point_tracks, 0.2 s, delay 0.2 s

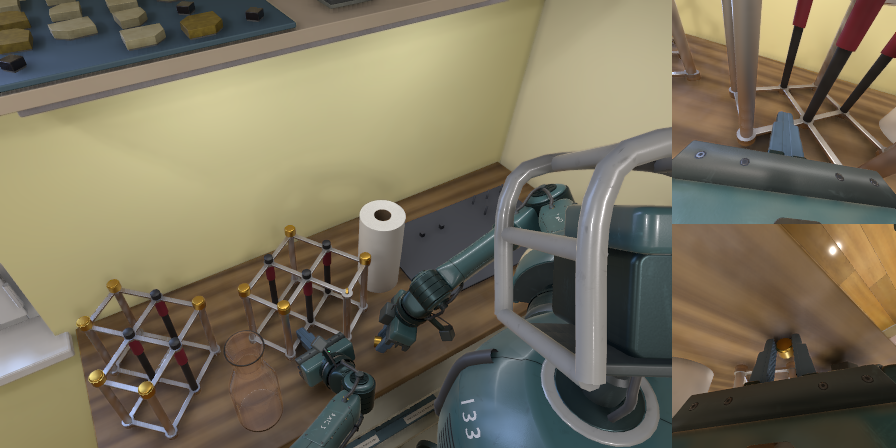R 102 254 1022, -35 63 69, -19 68 -71, 23. L -72 241 1027, -54 -33 77, 82 -40 40, 0. Base. Camera 906, -1 -73 -69
0: (407.3, 312.6, 0.939)
1: (383.1, 331.8, 1.037)
2: (380.7, 348.7, 1.007)
10: (331.3, 364.8, 0.934)
11: (305.6, 331.6, 1.031)
12: (297.8, 336.1, 1.023)
base: (0.000, 0.000, 0.000)

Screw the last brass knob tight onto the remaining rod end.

0: (402.4, 300.5, 0.912)
1: (383.7, 322.8, 1.012)
2: (379.2, 336.8, 0.987)
10: (330.8, 366.8, 0.937)
11: (305.4, 334.7, 1.035)
12: (297.6, 339.3, 1.027)
